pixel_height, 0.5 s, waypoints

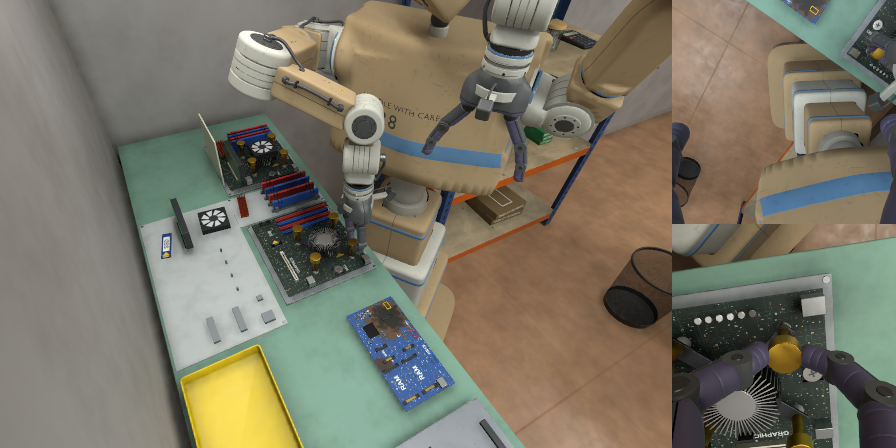R 61 656 598, 0 100 1, 30 0 -95, 16, tips 0 -17 144, 0 17 145. L 233 367 518, 0 100 0, -89 0 45, 126, tips 0 75 146, 0 -74 147. Base. Camera 719, 2 71 71, 100 -3 0

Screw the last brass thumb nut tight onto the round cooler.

R353240064500527500486t500506497i500491496 L472159352500500500500 B500500500
